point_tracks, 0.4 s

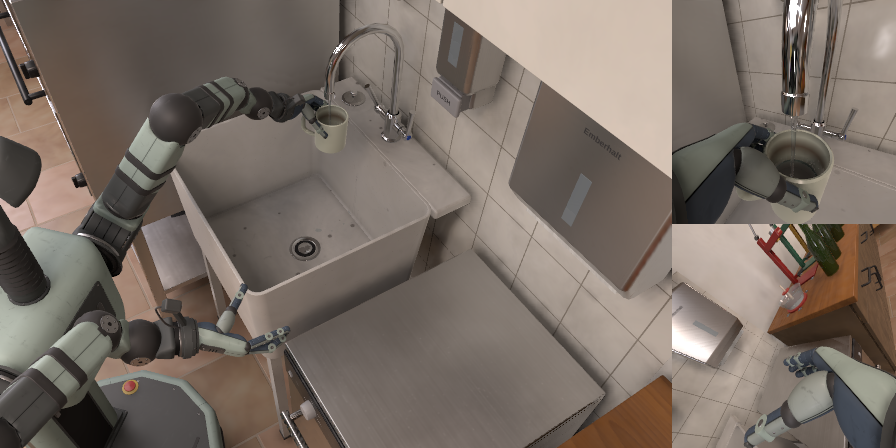R -121 144 1009, 63 -58 51, 70 71 -7, 81, tips 13 -10 103, 18 89 104, 3 90 105, -11 90 102. L -21 -243 1454, 72 55 43, -19 75 -64, 71, tips 12 2 105, 18 -84 106, 3 -81 106, -10 -79 102. Camera 1941, 1 -65 -76
0: (209.1, 360.0, 0.948)
1: (241.4, 288.0, 1.012)
2: (283.6, 331.4, 1.005)
3: (0.013, -0.010, 0.103)
4: (0.018, 0.089, 0.104)
5: (0.003, 0.090, 0.105)
6: (-0.011, 0.090, 0.102)
10: (288.8, 89.2, 1.402)
11: (322.5, 133.9, 1.425)
12: (329.9, 109.5, 1.483)
13: (0.012, 0.002, 0.105)
14: (0.018, -0.084, 0.106)
15: (0.003, -0.081, 0.106)
16: (-0.010, -0.079, 0.102)

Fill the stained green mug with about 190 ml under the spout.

0: (208.8, 360.2, 0.947)
1: (241.2, 288.1, 1.012)
2: (283.4, 331.5, 1.005)
10: (288.6, 88.9, 1.401)
11: (322.9, 131.6, 1.429)
12: (329.2, 111.1, 1.478)
13: (0.015, -0.029, 0.105)
14: (0.017, -0.071, 0.108)
15: (0.003, -0.068, 0.106)
